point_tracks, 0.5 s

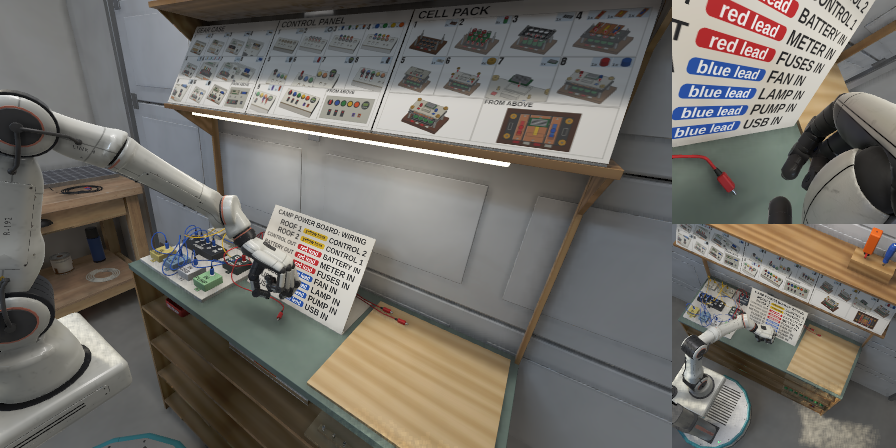R -181 223 884, -5 99 15, 100 4 7, 10, tips 24 44 155, 25 89 157, 9 62 105, -14 57 94, -30 56 85. Base. Camera 662, 6 -91 -40
0: (274.3, 259.1, 0.866)
1: (268.4, 298.7, 0.883)
2: (278.6, 298.9, 0.885)
3: (0.024, 0.044, 0.155)
4: (0.025, 0.089, 0.157)
5: (0.009, 0.062, 0.105)
6: (-0.014, 0.057, 0.094)
7: (-0.030, 0.056, 0.085)
base: (0.000, 0.000, 0.000)

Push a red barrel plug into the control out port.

0: (281.1, 274.2, 0.911)
1: (274.2, 310.8, 0.931)
2: (283.5, 312.1, 0.928)
3: (0.025, 0.045, 0.155)
5: (0.009, 0.062, 0.104)
7: (-0.030, 0.056, 0.084)
